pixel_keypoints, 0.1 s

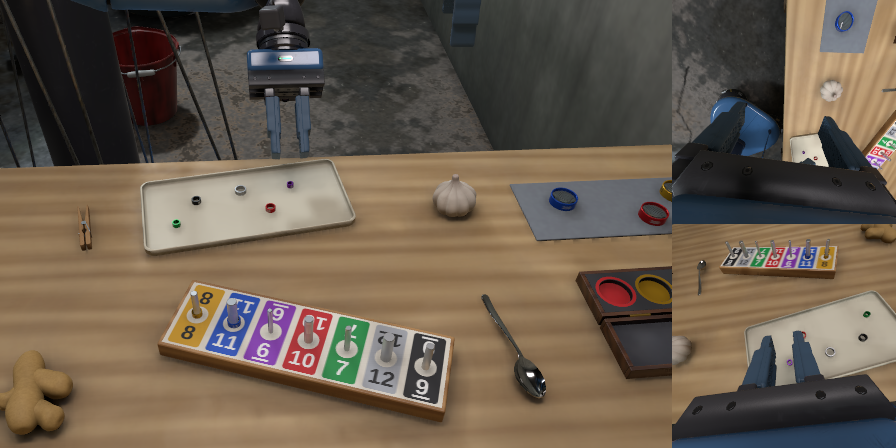R -58 -97 790, 7 98 -17, -99 5 -12, 25. L 154 -258 788, 1 77 64, -4 64 -76, 94. Camera 546, 4 -72 -69

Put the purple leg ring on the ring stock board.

R449269516 L632095500
